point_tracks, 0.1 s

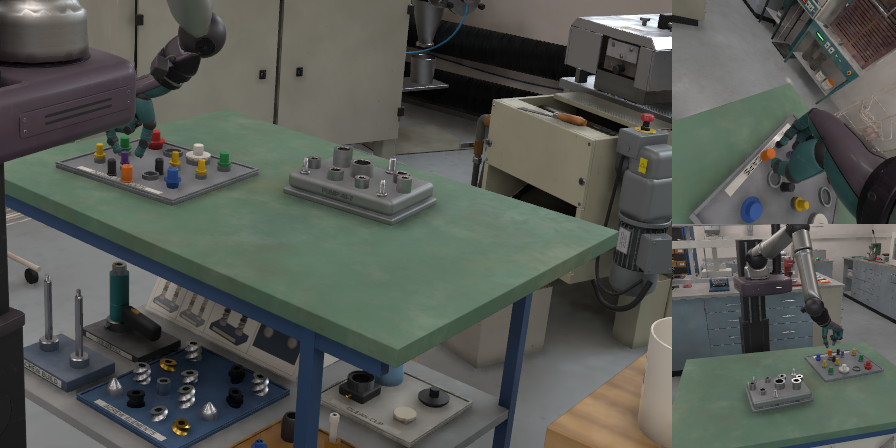R -347 -128 1814, -10 93 36, -96 -19 20, 13, tips 15 27 124, 15 66 125, 6 44 75, -10 41 66, -22 39 60. Base. Camera 621, 7 -93 -36
0: (129.6, 76.5, 1.770)
1: (136.4, 148.3, 1.810)
2: (118.0, 144.8, 1.817)
3: (0.015, 0.027, 0.124)
4: (0.015, 0.066, 0.125)
5: (0.006, 0.044, 0.075)
6: (-0.010, 0.041, 0.066)
7: (-0.022, 0.039, 0.060)
base: (0.000, 0.000, 0.000)

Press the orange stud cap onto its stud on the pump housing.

0: (129.3, 77.0, 1.770)
1: (136.1, 148.7, 1.811)
2: (117.6, 145.2, 1.817)
4: (0.015, 0.066, 0.126)
7: (-0.021, 0.039, 0.059)
